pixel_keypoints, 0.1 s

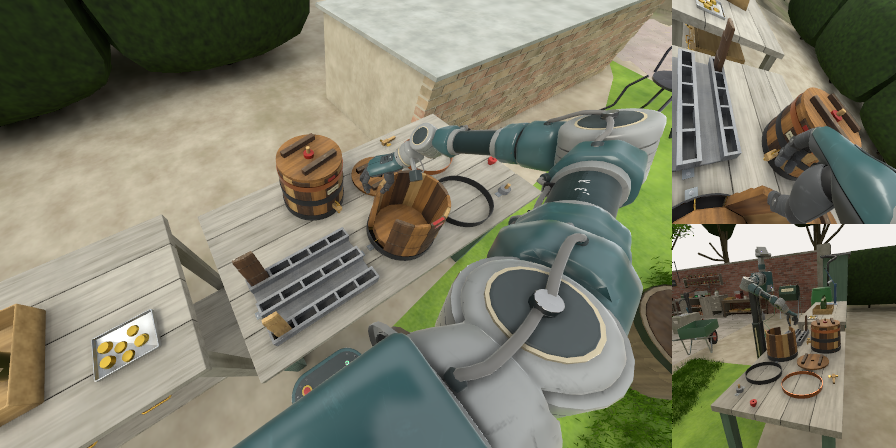R 128 -113 776, 0 53 85, -97 -19 12, 30, tips 15 24 124, 24 69 125, 6 69 125, -10 42 58, -22 41 52. Base. Head -31 58. Camera 836, 0 -53 -85

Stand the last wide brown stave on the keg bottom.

R526417466532458474513457466t500499500i500502500m500501501r500498507l501499506 B500500500
